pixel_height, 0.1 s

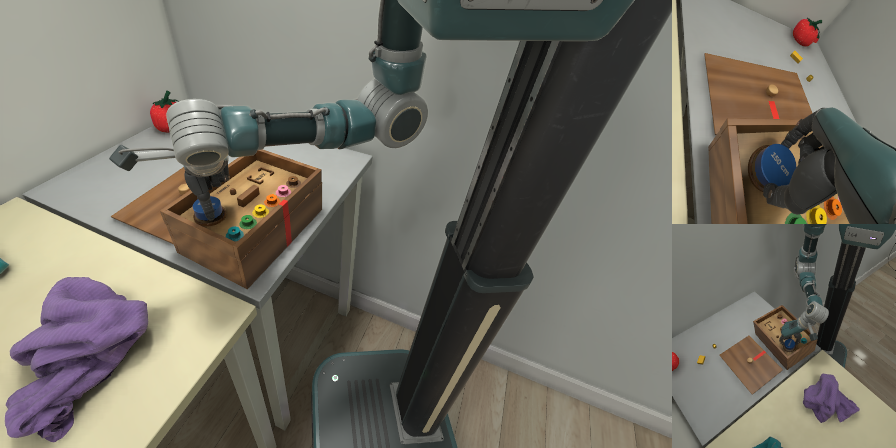R -235 433 528, 0 100 0, -39 0 92, 30, tips 15 16 124, 15 75 125, 6 45 62, -11 42 56, -22 42 51. Base. Camera 550, 2 67 74, 100 -3 0

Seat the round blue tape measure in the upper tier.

R207204113500500500485t501515498i501486497m500499501r500500500l500500500
